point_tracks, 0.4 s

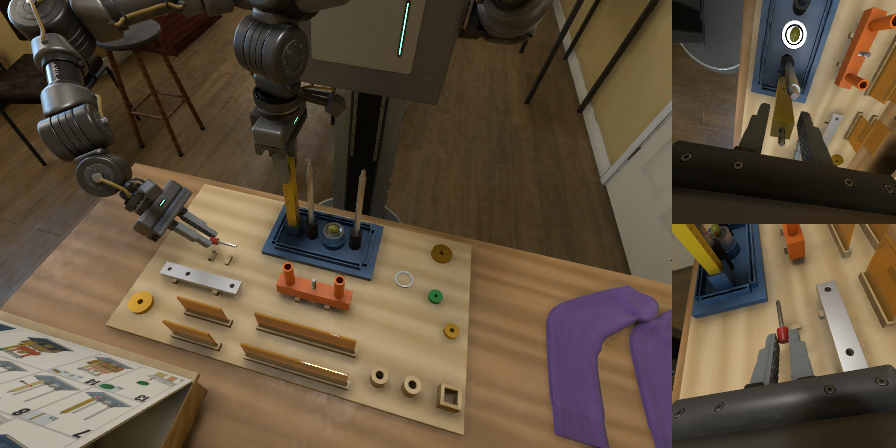R -262 28 698, 72 56 41, -26 77 -58, 13. L -86 -99 609, -2 61 80, -26 76 -59, 34. Base. Camera 1442, 2 -61 -80
0: (151.2, 202.2, 0.650)
1: (210.5, 230.2, 0.708)
2: (202.6, 243.0, 0.689)
10: (278.8, 108.5, 0.514)
11: (281.0, 177.7, 0.593)
12: (291.4, 157.5, 0.625)
base: (0.000, 0.000, 0.000)

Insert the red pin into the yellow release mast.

0: (185.6, 156.1, 0.634)
1: (243.1, 189.1, 0.691)
2: (236.5, 200.2, 0.673)
10: (277.9, 74.9, 0.450)
11: (279.0, 160.1, 0.526)
12: (293.3, 134.0, 0.565)
